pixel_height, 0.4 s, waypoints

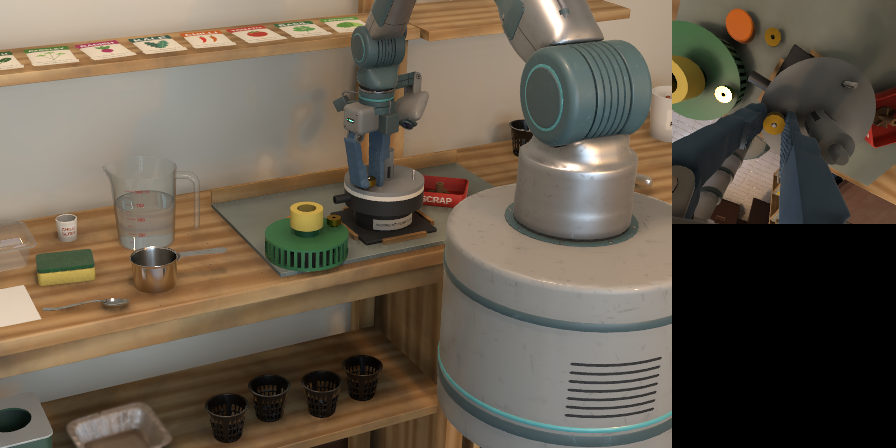R 80 751 1896, 0 100 1, 75 0 66, 23. Base. Camera 867, 1 41 91, 100 -2 0

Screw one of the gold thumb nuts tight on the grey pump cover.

R373178115500500500510 B500500500
